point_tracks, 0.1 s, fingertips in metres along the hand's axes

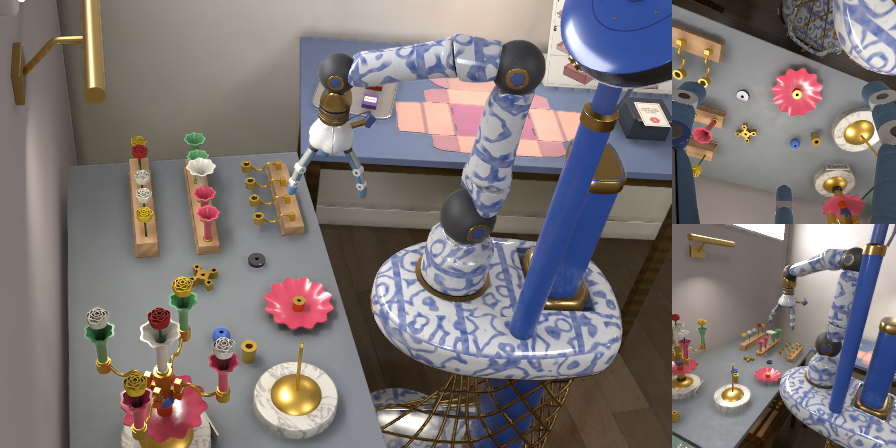R -19 -96 1815, -10 73 68, 5 68 -73, 142, tips 0 -82 147, 71 41 147, -71 41 147. Base. Camera 1489, 10 -73 -68
0: (331.0, 128.9, 1.734)
1: (324.1, 151.3, 1.874)
2: (327.2, 202.4, 1.756)
3 thumb: (0.000, -0.082, 0.147)
4 index: (0.071, 0.041, 0.147)
5 middle: (-0.071, 0.041, 0.147)
base: (0.000, 0.000, 0.000)

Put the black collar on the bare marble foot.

0: (331.2, 128.4, 1.735)
1: (324.2, 150.9, 1.875)
2: (327.4, 201.8, 1.757)
base: (0.003, 0.012, -0.001)
